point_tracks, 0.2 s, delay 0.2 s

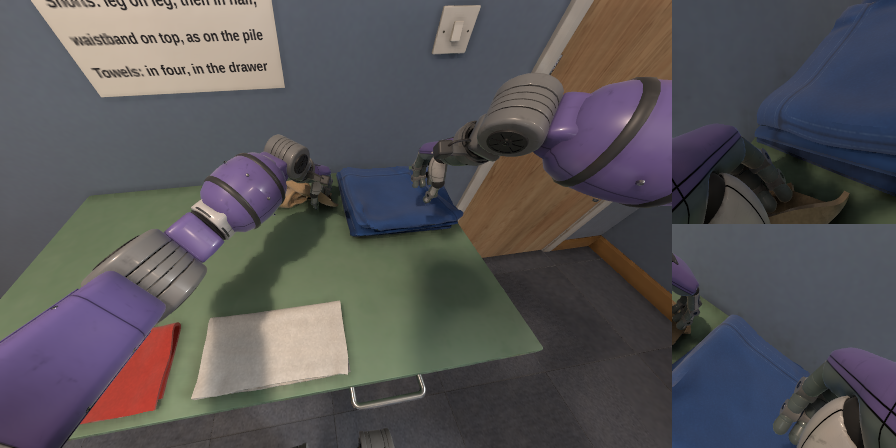R 187 -74 482, 0 66 75, -15 -74 65, 33, tips 15 23 124, 21 71 126, 4 71 125, -12 71 122. L -43 -76 651, 0 65 76, -38 70 -60, 50, tips 15 -14 124, 21 -79 126, 4 -79 125, -12 -79 121. Base. Head -9 49. Camera 1246, 0 -66 -75
0: (441.9, 135.2, 0.392)
1: (427.2, 196.6, 0.465)
2: (417.2, 180.8, 0.500)
3: (0.015, 0.023, 0.124)
4: (0.021, 0.071, 0.126)
5: (0.004, 0.071, 0.125)
6: (-0.012, 0.071, 0.122)
10: (317.8, 161.6, 0.560)
11: (315.0, 204.9, 0.631)
12: (325.2, 189.7, 0.672)
13: (0.015, -0.014, 0.124)
14: (0.021, -0.079, 0.126)
15: (0.004, -0.079, 0.125)
16: (-0.012, -0.079, 0.121)
base: (0.000, 0.000, 0.000)
head: (-0.152, 0.851)

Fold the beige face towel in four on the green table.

0: (441.6, 135.2, 0.393)
1: (427.0, 196.5, 0.466)
2: (417.0, 180.8, 0.501)
10: (317.4, 163.6, 0.565)
11: (315.2, 205.7, 0.636)
12: (324.2, 192.3, 0.674)
13: (0.015, -0.019, 0.124)
14: (0.021, -0.074, 0.126)
15: (0.004, -0.074, 0.125)
16: (-0.012, -0.075, 0.122)
